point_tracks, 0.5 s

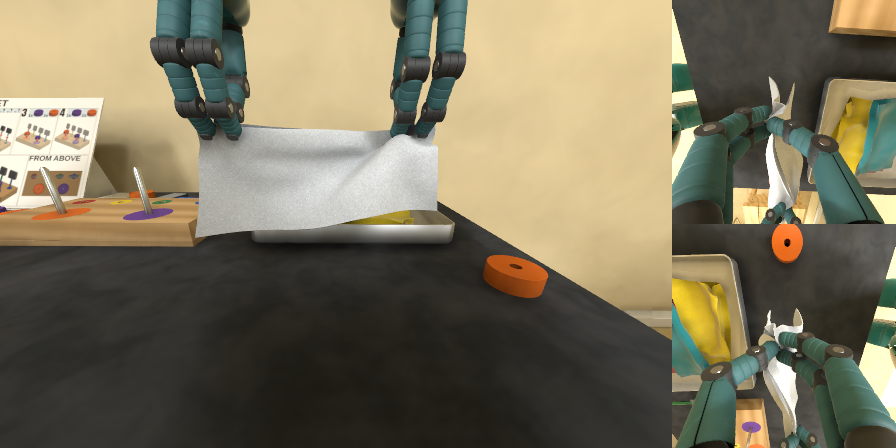R 73 -96 218, 0 94 33, 1 33 -94, 0, tips 0 -14 143, 12 2 142, -12 -2 145. L -103 -97 217, -1 94 33, 1 -33 94, 0, tips 0 -10 140, 12 -21 145, -12 -21 145. Base. Head 0 20. Camera 156, 0 -94 -34
0: (426.8, -40.7, 0.178)
1: (406.8, 124.8, 0.227)
2: (413.7, 123.0, 0.208)
3: (0.000, -0.014, 0.143)
4: (0.012, 0.002, 0.142)
5: (-0.012, -0.002, 0.145)
10: (205.8, -43.3, 0.177)
11: (232.9, 123.6, 0.226)
12: (223.4, 121.7, 0.207)
13: (0.000, -0.010, 0.140)
14: (0.012, -0.021, 0.145)
15: (-0.012, -0.021, 0.145)
base: (0.000, 0.000, 0.000)
head: (0.001, 0.350)

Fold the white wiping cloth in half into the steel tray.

0: (426.8, -41.0, 0.178)
1: (406.8, 124.7, 0.227)
2: (413.8, 122.8, 0.208)
3: (0.000, 0.003, 0.134)
4: (0.012, -0.005, 0.138)
5: (-0.012, -0.018, 0.136)
10: (205.6, -43.6, 0.177)
11: (232.8, 123.5, 0.226)
12: (223.3, 121.6, 0.207)
13: (0.000, -0.021, 0.131)
14: (0.012, -0.008, 0.140)
15: (-0.012, -0.008, 0.140)
base: (0.002, -0.023, 0.000)
